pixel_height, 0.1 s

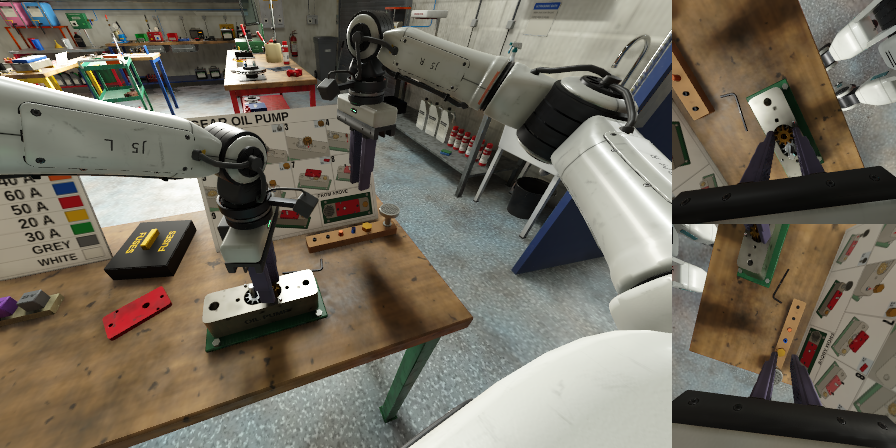R 53 287 488, 0 100 0, -49 0 87, 24. L -122 386 277, 0 100 0, 1 0 -100, 34. Base. Camera 464, 0 65 76, 100 0 0

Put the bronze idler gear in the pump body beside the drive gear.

R359180177 L269286075500500500490 B500500500
